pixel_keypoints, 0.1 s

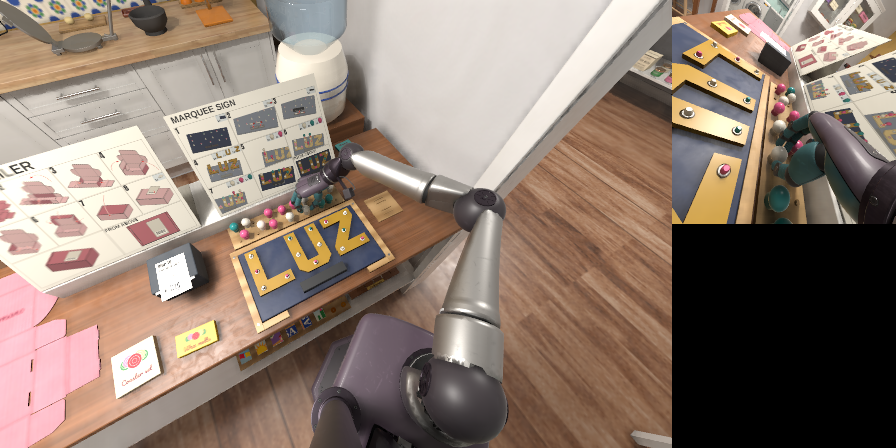R -101 -55 826, -20 54 81, -95 9 -30, 20, tips 15 28 124, 24 63 125, 6 62 125, -10 40 65, -22 39 59. Base. Camera 718, 0 -51 -86

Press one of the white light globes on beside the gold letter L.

R473438500473474497465475503t501518495i499491498m500493497r500500497l501501497 B500500500
